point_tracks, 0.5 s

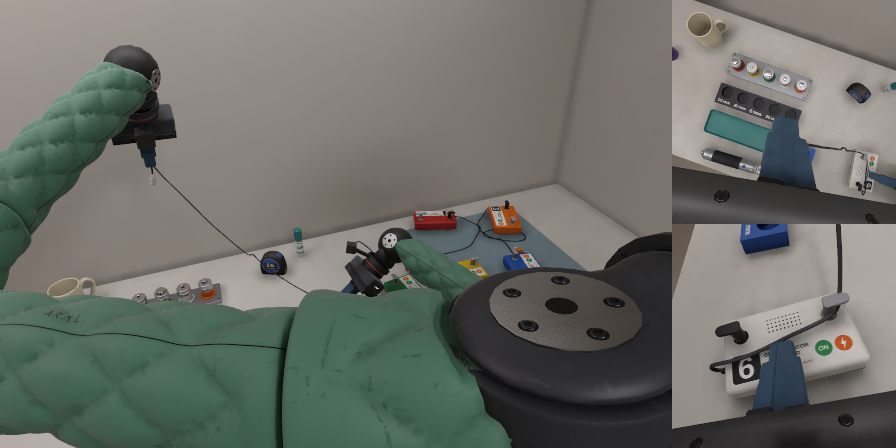R 4 201 1174, -69 71 14, -34 -49 80, 0. L -372 -128 934, -18 57 80, 92 -19 34, 0. Camera 845, -8 -84 -54
0: (370.0, 269.5, 1.158)
1: (338.0, 305.3, 1.166)
2: (335.3, 300.3, 1.182)
10: (139.1, 113.3, 0.838)
11: (153.9, 158.2, 0.937)
12: (143.3, 159.7, 0.930)

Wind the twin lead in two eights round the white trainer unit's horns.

0: (369.6, 272.4, 1.161)
1: (338.3, 308.5, 1.170)
2: (335.5, 303.5, 1.187)
10: (183.4, 73.9, 0.779)
11: (194.3, 126.9, 0.878)
12: (183.3, 128.1, 0.871)
